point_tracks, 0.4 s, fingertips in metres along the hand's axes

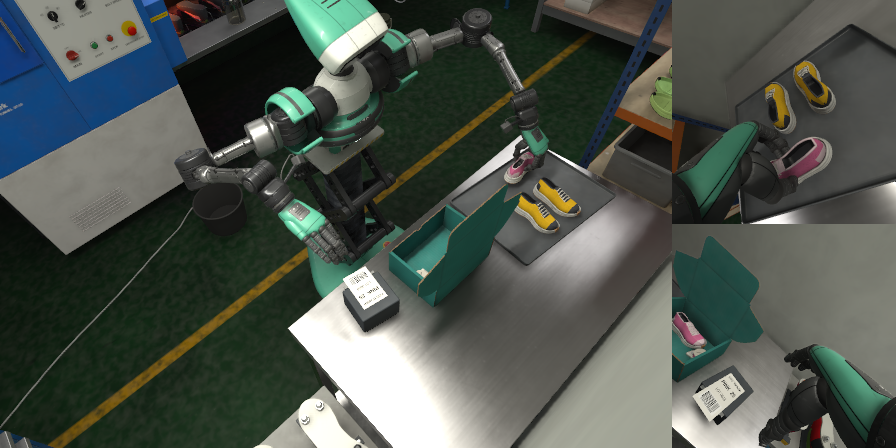R -28 50 1052, 29 69 66, 74 28 -62, 96, tips 15 -12 123, 21 106 124, 4 106 125, -13 107 122, -28 104 102. L 617 -202 1458, -5 47 88, -70 -65 31, 29, tips 15 -24 124, 23 -67 125, 6 -69 125, -9 -40 59, -21 -39 53. Base. Camera 2065, -10 -60 -79
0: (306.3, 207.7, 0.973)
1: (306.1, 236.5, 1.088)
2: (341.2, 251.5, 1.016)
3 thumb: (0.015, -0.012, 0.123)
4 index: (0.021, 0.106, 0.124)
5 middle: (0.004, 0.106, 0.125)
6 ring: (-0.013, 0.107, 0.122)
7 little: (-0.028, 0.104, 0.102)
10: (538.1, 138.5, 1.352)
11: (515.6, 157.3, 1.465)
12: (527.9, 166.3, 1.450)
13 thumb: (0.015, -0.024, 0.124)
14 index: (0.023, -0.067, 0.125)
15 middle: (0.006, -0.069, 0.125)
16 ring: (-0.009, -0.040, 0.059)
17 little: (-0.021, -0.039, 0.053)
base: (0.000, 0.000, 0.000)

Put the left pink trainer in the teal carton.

0: (306.4, 207.8, 0.973)
1: (306.1, 236.6, 1.087)
2: (341.2, 251.7, 1.016)
10: (539.3, 135.5, 1.342)
11: (518.4, 156.0, 1.453)
12: (527.0, 162.2, 1.442)
13 thumb: (0.016, -0.042, 0.119)
14 index: (0.022, -0.058, 0.123)
15 middle: (0.006, -0.058, 0.122)
16 ring: (-0.010, -0.042, 0.057)
17 little: (-0.021, -0.041, 0.052)
